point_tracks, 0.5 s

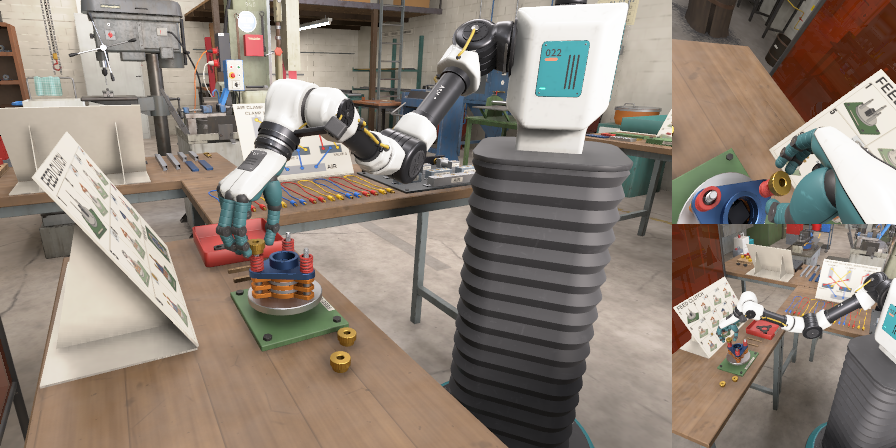R -121 28 664, 0 94 33, -63 25 -74, 36, tips 15 21 124, 24 72 125, 6 73 125, -10 41 63, -22 39 58. Base. Camera 373, 1 -95 -33
0: (250.5, 162.7, 0.624)
1: (268.9, 236.1, 0.684)
2: (240.6, 246.8, 0.643)
3: (0.015, 0.021, 0.124)
4: (0.024, 0.072, 0.125)
5: (0.006, 0.073, 0.125)
6: (-0.010, 0.041, 0.063)
7: (-0.022, 0.039, 0.058)
base: (0.000, 0.000, 0.000)

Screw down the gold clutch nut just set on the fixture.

0: (231.4, 161.8, 0.623)
1: (251.5, 235.4, 0.683)
2: (222.0, 246.0, 0.642)
4: (0.024, 0.073, 0.125)
6: (-0.010, 0.041, 0.066)
7: (-0.021, 0.039, 0.060)
